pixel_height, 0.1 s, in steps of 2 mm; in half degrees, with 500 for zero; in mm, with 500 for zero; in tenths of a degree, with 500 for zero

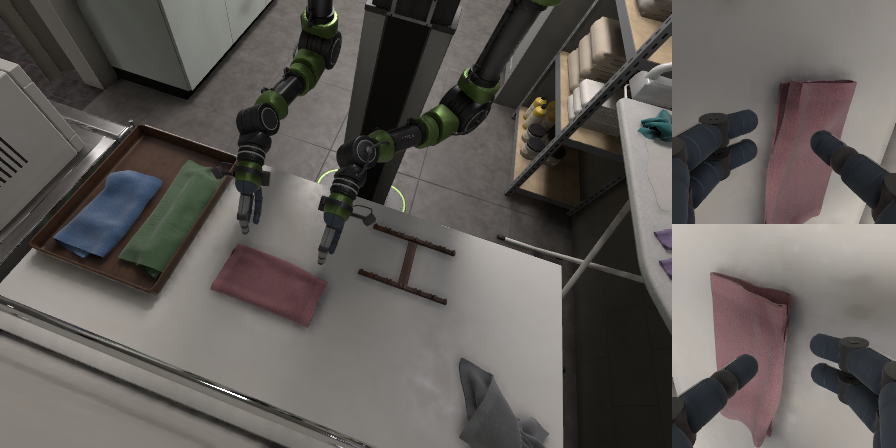R -146 702 383, -6 83 -55, 8 56 83, 36, tips 0 -27 145, 12 26 146, -12 26 146. L 39 701 313, -18 83 -53, -27 -56 -79, 37, tips 0 28 145, 12 -26 146, -12 -26 146. Base. Camera 1628, 8 87 48, 100 -9 0

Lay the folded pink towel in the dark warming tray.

R247222463501498501505t500495500i500505500m500505500 L324251464500500500501t500500500i500500500m500500500 B500500500
